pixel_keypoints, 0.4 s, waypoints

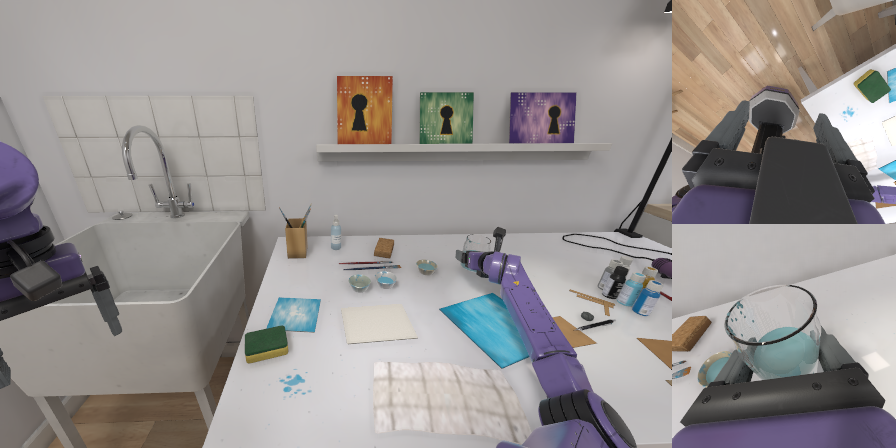R 443 102 886, 11 -5 99, 99 6 -11, 78. L -345 153 345, 0 92 40, 68 -29 67, 94. Camera 534, 0 -92 -40

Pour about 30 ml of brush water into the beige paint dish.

R651555499622544498648546500 L182558498
